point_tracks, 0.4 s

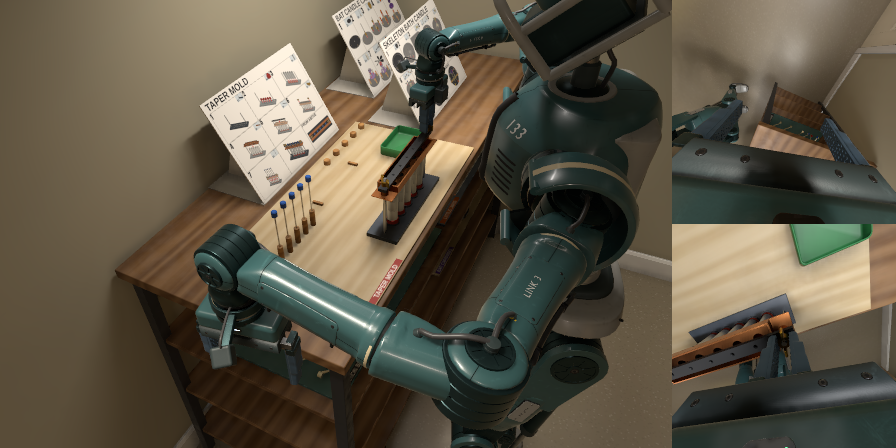R 228 -249 1361, 5 76 65, 58 -55 60, 16. L -113 197 759, 5 76 64, -95 -16 27, 110. Base. Camera 1742, -5 -76 -65
0: (428.2, 79.9, 1.283)
1: (421.8, 127.3, 1.350)
2: (428.7, 121.1, 1.372)
10: (240.1, 306.8, 0.681)
11: (213.3, 353.1, 0.776)
12: (297.6, 374.1, 0.741)
base: (0.000, 0.000, 0.000)

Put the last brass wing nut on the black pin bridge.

0: (428.2, 80.1, 1.283)
1: (416.7, 129.9, 1.343)
2: (433.7, 119.0, 1.380)
